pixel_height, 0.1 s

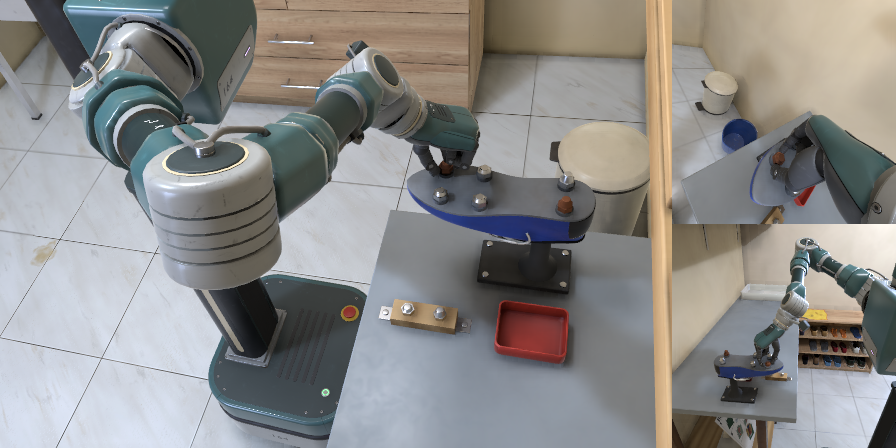R 52 692 627, 0 100 0, 97 0 25, 10, tips 17 29 124, 16 64 126, 7 45 63, -10 43 56, -22 42 51. Base. Camera 896, -12 78 61, 99 16 0

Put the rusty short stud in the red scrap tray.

R446164204500556500506t499496500i499504500m500499506r500498506l500498505 B500500500
